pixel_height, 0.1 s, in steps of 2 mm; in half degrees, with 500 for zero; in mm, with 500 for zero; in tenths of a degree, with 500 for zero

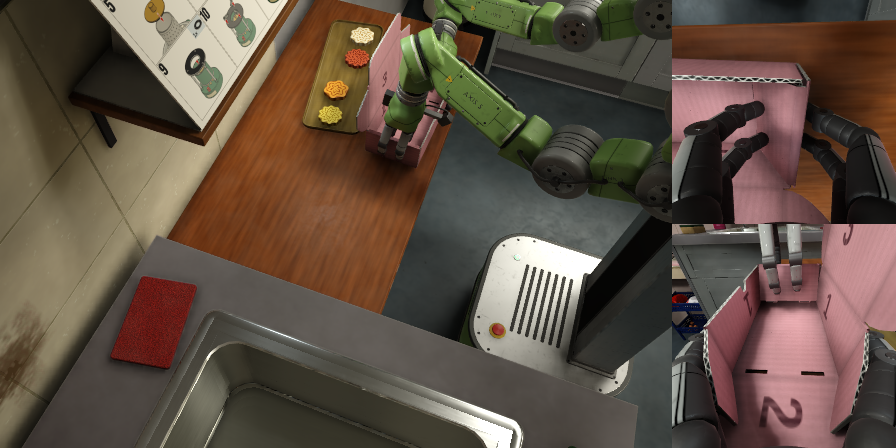R 196 981 955, -34 31 -89, -93 0 36, 126, tips 19 -71 148, 18 70 146, -18 67 146, -18 -66 146. L 128 967 798, -10 99 4, -40 0 -92, 34, tips 18 22 146, 18 -27 147, -18 -24 146, -18 23 147. Base. Camera 1831, 0 85 53, 100 0 0

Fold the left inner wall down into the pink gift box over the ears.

R420092425500500500485t500502501i500496501m500495501r500505501 L395144430500500499494t500495500i500501500m500500500r500495500 B500500500
